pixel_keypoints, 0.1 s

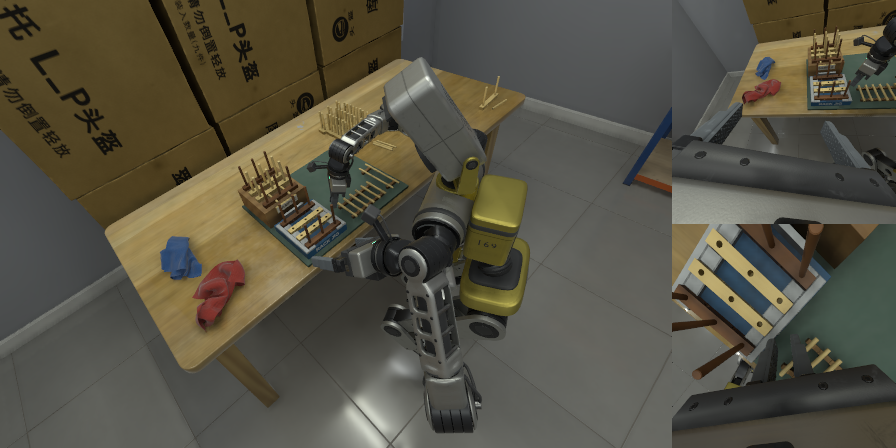R -9 -76 1185, -12 69 72, -12 -73 68, 20. L 9 57 713, -63 1 78, 75 -28 60, 110. Base. Camera 912, -13 -66 -74

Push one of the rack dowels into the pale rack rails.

R497425502498471504498459504 L545545500 B500500500
